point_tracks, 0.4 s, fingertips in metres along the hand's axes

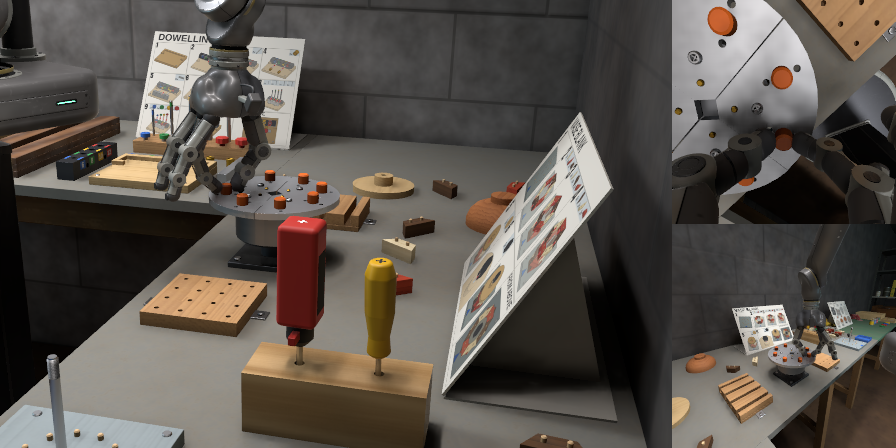R -173 -70 1236, -6 95 31, -88 9 -46, 13, tips 0 -19 176, 30 95 176, 0 17 178, -30 95 176. Camera 478, 3 -94 -33
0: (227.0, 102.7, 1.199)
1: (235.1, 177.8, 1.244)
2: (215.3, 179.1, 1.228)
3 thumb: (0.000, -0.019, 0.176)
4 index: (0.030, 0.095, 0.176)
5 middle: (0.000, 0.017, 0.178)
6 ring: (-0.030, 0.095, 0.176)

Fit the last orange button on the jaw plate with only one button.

0: (227.1, 103.1, 1.199)
1: (237.8, 178.0, 1.246)
2: (212.6, 179.6, 1.226)
3 thumb: (0.000, -0.025, 0.176)
4 index: (0.030, 0.096, 0.176)
5 middle: (0.000, 0.021, 0.177)
